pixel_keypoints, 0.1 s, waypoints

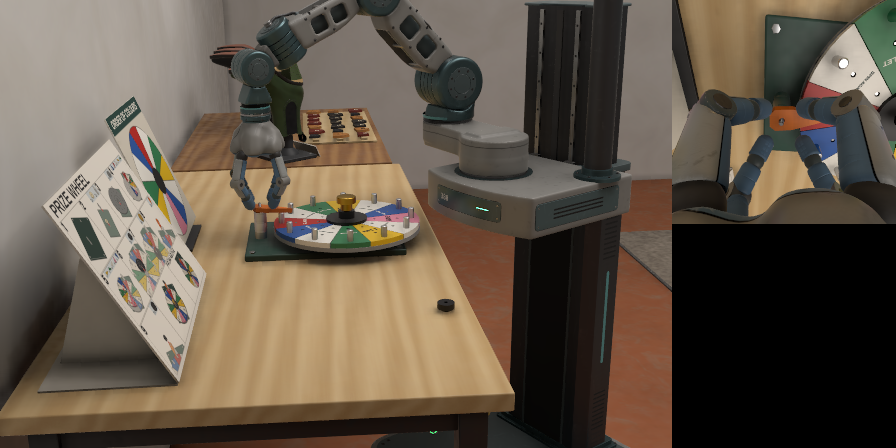R -152 -52 1691, 3 95 30, 79 16 -59, 43, tips 0 -31 157, 31 0 158, 0 32 158, -31 0 157. Base. Camera 552, -3 -95 -30

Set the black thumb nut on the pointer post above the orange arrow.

R425359491416444492441451490t500500500i500500500m500500499r499500500 B500500500
